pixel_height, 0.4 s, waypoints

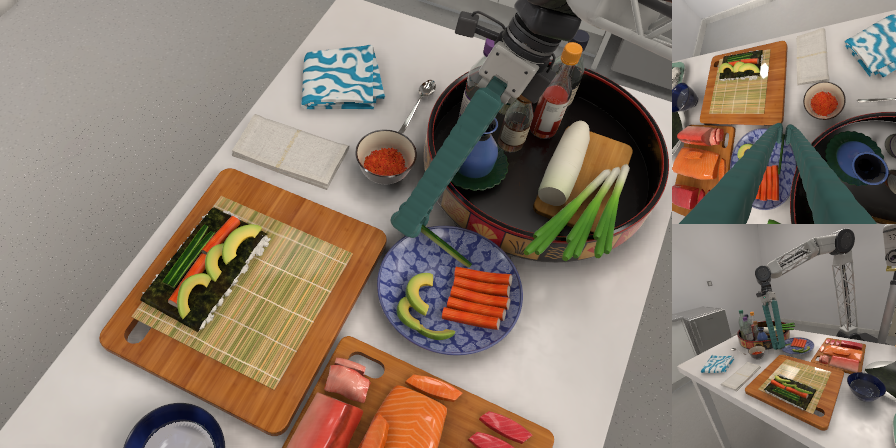R 114 846 566, -36 92 -17, 48 34 81, 7. Camera 904, 0 84 54, 100 0 0

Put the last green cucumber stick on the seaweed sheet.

R395196115501493500501
